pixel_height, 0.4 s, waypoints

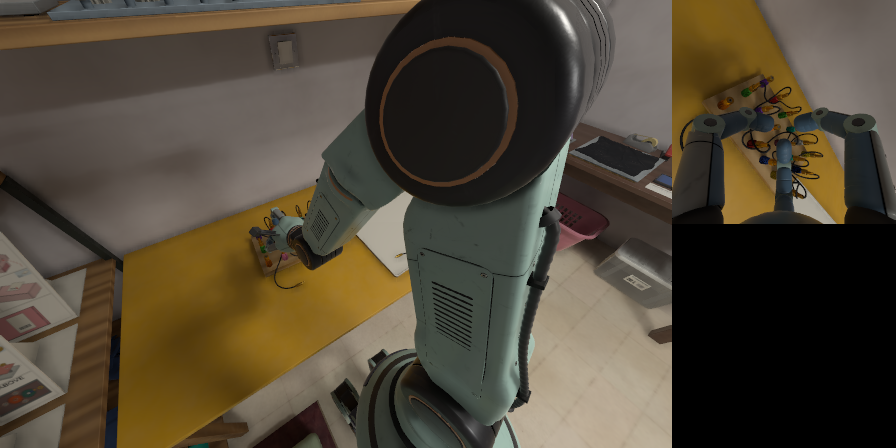R -170 498 418, -54 55 64, 55 -34 76, 26, tips 0 -21 133, 18 10 133, -18 10 132. Base. Head -34 49. Camera 713, 0 75 66, 100 0 0

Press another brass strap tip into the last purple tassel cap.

R283242200487456443499i500500500m500500500 B500500500 E500500
